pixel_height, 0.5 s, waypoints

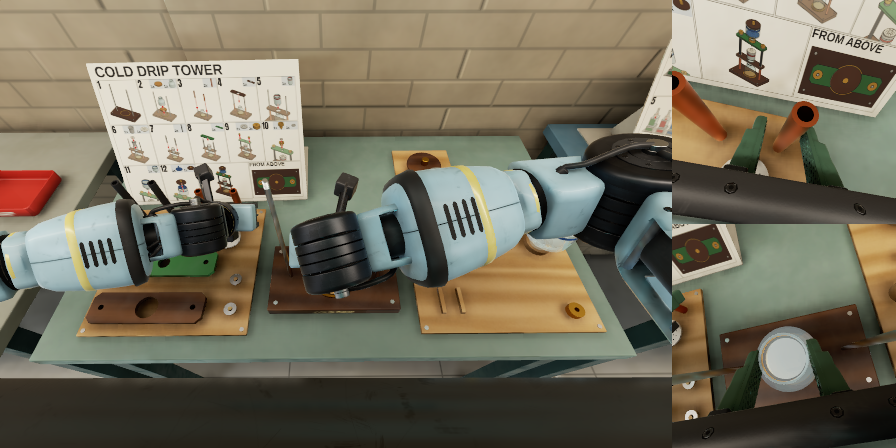R -6 445 263, 0 85 53, 100 0 1, 47. L -206 526 405, -1 70 71, 100 0 1, 37. Base. Head 0 55. Camera 569, 0 82 57, 100 0 0

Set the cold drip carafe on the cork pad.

R333248120500500500490 L240209043499501501500 B500500500
